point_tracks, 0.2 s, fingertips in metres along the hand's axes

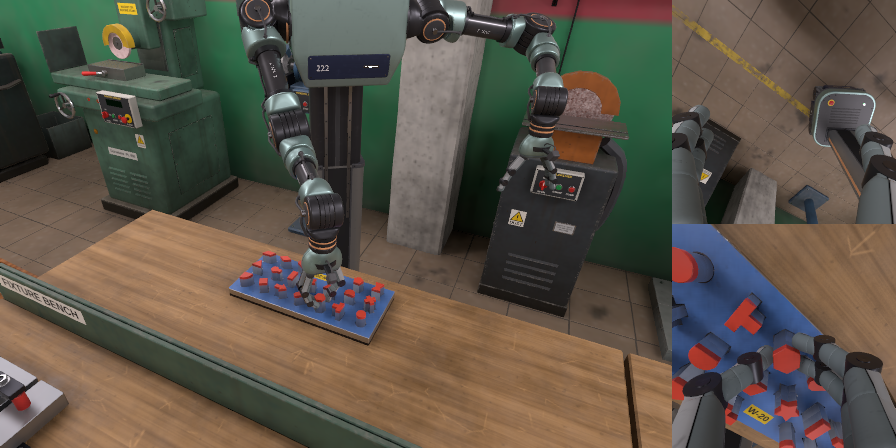R -35 172 991, -4 84 54, -93 16 -32, 15, tips 0 -16 145, 12 15 146, -12 17 147. L 532 -110 1197, -1 85 53, -99 8 -14, 126, tips 0 75 145, 12 -74 147, -12 -74 147. Base. Camera 730, 0 -85 -53
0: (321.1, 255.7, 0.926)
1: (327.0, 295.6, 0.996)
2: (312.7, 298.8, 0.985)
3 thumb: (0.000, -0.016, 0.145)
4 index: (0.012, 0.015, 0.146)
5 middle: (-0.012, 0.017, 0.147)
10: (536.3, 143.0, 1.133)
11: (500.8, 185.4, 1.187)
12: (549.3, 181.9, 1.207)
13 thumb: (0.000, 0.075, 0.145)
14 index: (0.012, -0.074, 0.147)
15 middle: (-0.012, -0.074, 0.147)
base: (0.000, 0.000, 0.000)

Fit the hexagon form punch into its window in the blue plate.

0: (321.0, 258.3, 0.930)
1: (323.9, 298.5, 0.998)
2: (315.7, 300.4, 0.991)
3 thumb: (0.000, -0.007, 0.142)
4 index: (0.012, 0.009, 0.144)
5 middle: (-0.012, 0.008, 0.144)
